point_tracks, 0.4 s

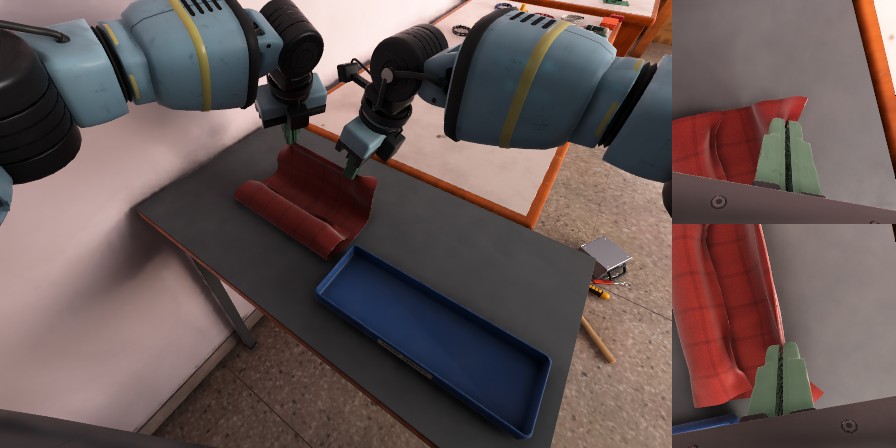R 29 -95 539, -27 45 85, 62 -59 51, 2. L -87 -171 601, -12 34 93, 91 -34 25, 2. Base. Head 8 50. Camera 441, 0 -64 -77
0: (378.7, 117.9, 0.437)
1: (347.8, 172.0, 0.534)
2: (355.3, 165.6, 0.545)
10: (289.3, 88.9, 0.490)
11: (295.4, 133.5, 0.604)
12: (284.9, 136.5, 0.599)
base: (0.000, 0.000, 0.000)
head: (0.143, 0.874)

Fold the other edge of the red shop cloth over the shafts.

0: (343.6, 129.7, 0.379)
1: (317.7, 189.1, 0.475)
2: (326.2, 182.1, 0.486)
10: (246.9, 85.9, 0.438)
11: (258.3, 143.1, 0.546)
12: (248.4, 148.0, 0.537)
